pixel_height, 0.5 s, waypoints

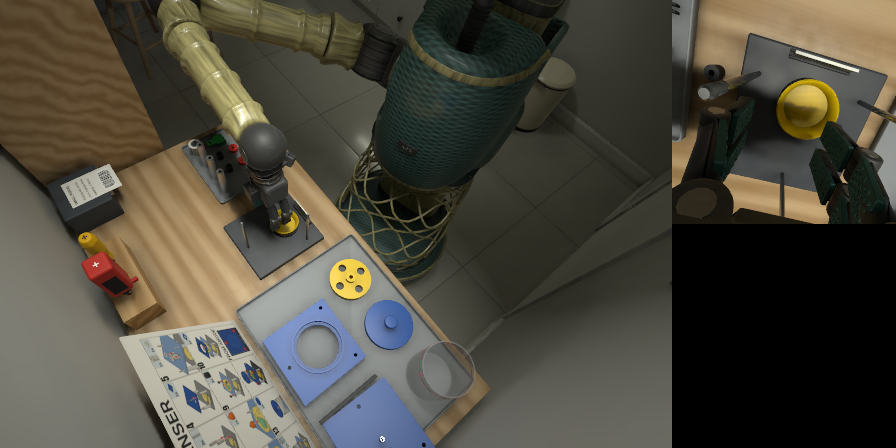R -83 796 454, 1 100 0, 60 -1 -80, 67. Camera 879, 8 88 47, 100 -9 0

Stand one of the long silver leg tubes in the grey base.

R216169119501513501477
